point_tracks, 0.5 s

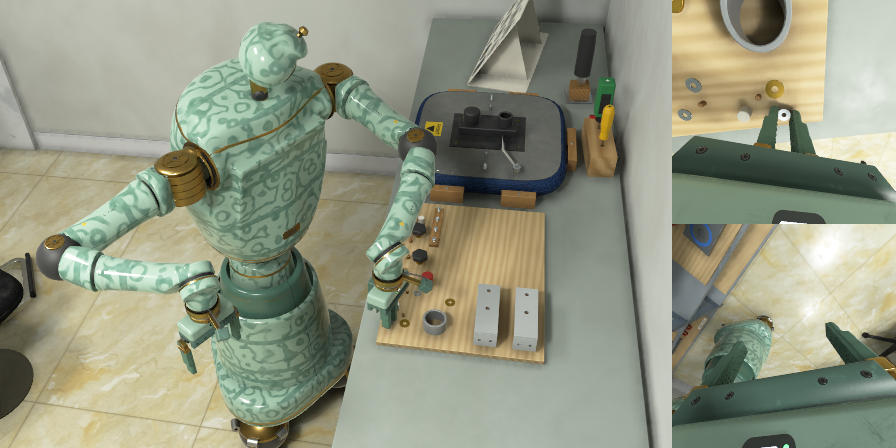R -257 266 1627, 5 74 67, -69 51 -51, 110. L 122 218 1768, 6 75 65, -52 58 -62, 17. Base. Camera 1367, -6 -75 -66
0: (203.8, 311.3, 1.547)
1: (236.6, 331.5, 1.660)
2: (188.9, 368.0, 1.594)
10: (387.4, 281.3, 1.689)
11: (384.4, 323.7, 1.756)
12: (392.2, 313.0, 1.779)
base: (0.000, 0.000, 0.000)

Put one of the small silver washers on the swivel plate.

0: (203.7, 311.1, 1.547)
1: (236.6, 331.3, 1.660)
2: (188.9, 367.8, 1.594)
10: (386.7, 268.2, 1.662)
11: (383.9, 311.3, 1.730)
12: (391.4, 301.2, 1.751)
